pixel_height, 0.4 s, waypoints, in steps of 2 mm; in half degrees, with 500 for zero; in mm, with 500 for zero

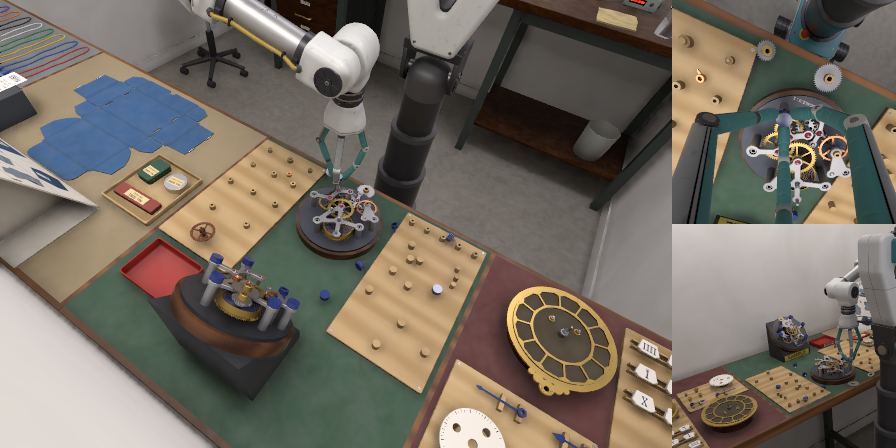R 53 609 606, 0 100 0, 77 0 -64, 15, tips 0 -13 199, 12 8 199, -12 6 199. Camera 1547, 6 79 61, 100 -8 0

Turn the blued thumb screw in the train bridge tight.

R338175470500532500485t500514495i482487492m519490492
